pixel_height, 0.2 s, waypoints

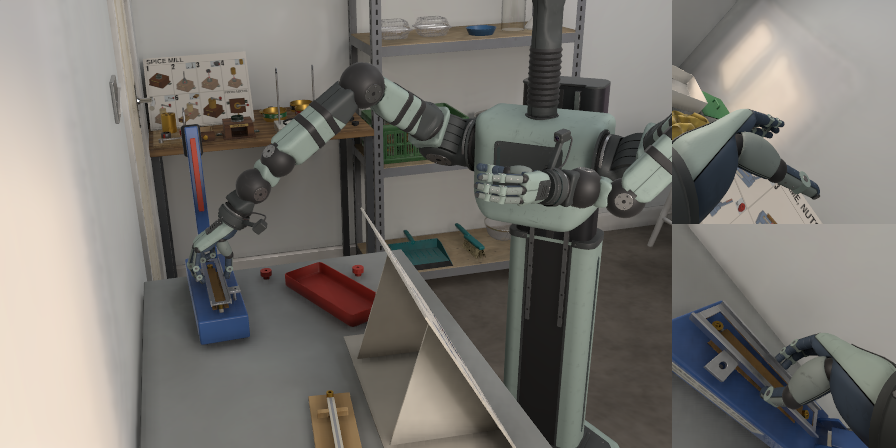R -275 665 1398, -1 100 1, -97 -1 -24, 35, tips 12 12 104, 20 60 105, 5 61 105, -8 35 48. L 224 399 1191, -97 -17 19, 17 10 98, 81, tips 13 10 103, 18 -89 104, 3 -89 105, -11 -90 102. Base. Camera 755, -1 37 93, 100 4 0

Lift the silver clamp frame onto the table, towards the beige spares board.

R212272097500500500485t500514498i499493498m500494498r500500500 L482173356 B500500500
